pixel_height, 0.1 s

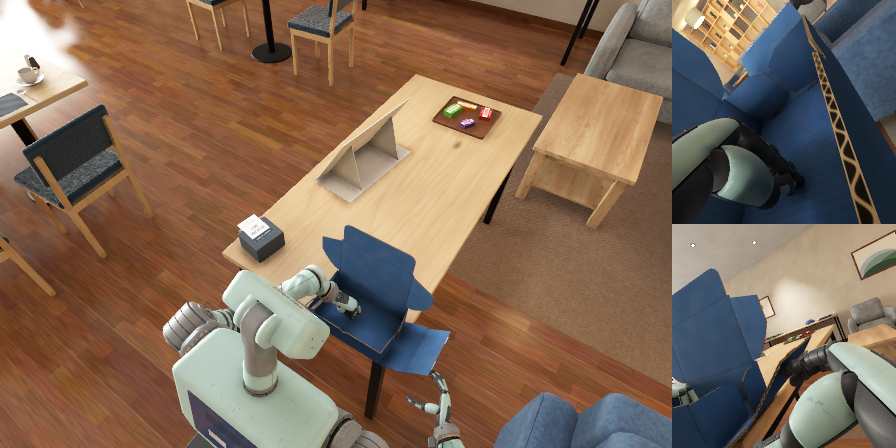R 220 1129 397, -68 25 69, 64 -27 72, 74, tips 13 -4 104, 17 83 105, 4 83 105. L 43 1181 630, 18 98 -3, -96 18 20, 0, tips 12 -41 102, 18 -38 104, 5 -40 104. Base. Camera 1195, 0 76 65, 100 1 0

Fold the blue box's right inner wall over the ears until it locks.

R417380076507494486501t500500500i501501500m500500500 L351317005500500501501t504479489i497515492m499508496 B500500500
